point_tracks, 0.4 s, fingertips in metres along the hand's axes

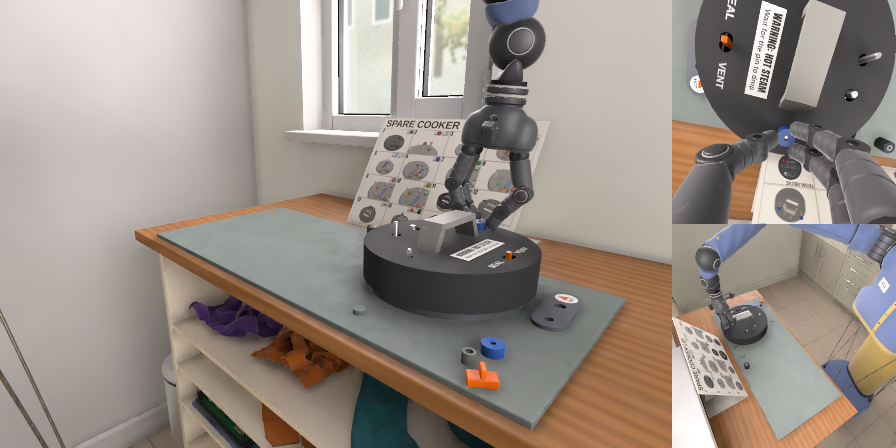R 245 -16 693, -7 94 33, -81 -24 53, 12, tips 0 -18 177, 15 16 177, -15 16 178. Base. Camera 278, -1 -96 -27
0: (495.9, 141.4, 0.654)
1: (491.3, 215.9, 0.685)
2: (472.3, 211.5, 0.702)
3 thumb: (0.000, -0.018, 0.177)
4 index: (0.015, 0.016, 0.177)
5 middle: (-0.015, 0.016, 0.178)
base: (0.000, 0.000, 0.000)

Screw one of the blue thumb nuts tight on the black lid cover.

0: (488.1, 141.8, 0.658)
1: (483.5, 216.1, 0.684)
2: (477.1, 212.9, 0.703)
3 thumb: (0.000, -0.011, 0.173)
4 index: (0.015, 0.012, 0.176)
5 middle: (-0.015, 0.010, 0.176)
